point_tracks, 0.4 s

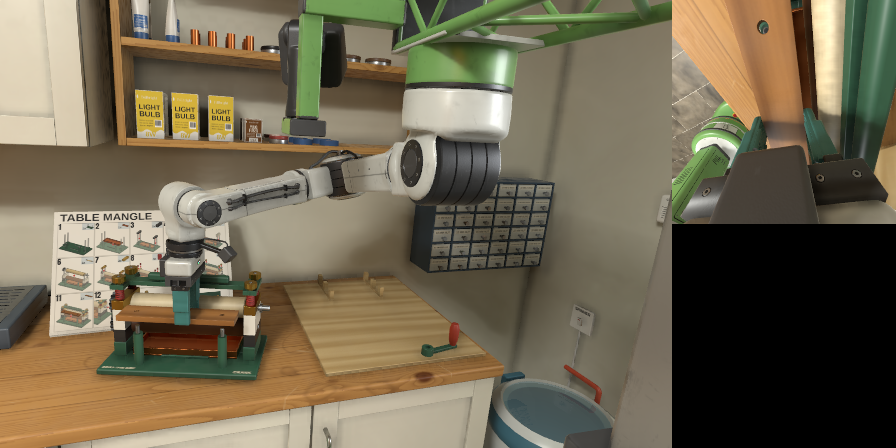R -300 177 848, -6 97 23, -2 -24 97, 49. Base. Camera 1423, 6 -97 -23
0: (184.7, 254.2, 0.820)
1: (180.6, 318.8, 0.815)
2: (191.5, 303.7, 0.882)
base: (0.000, 0.000, 0.000)

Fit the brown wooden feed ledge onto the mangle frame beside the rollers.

0: (184.9, 257.6, 0.822)
1: (181.6, 321.0, 0.821)
2: (190.9, 307.9, 0.878)
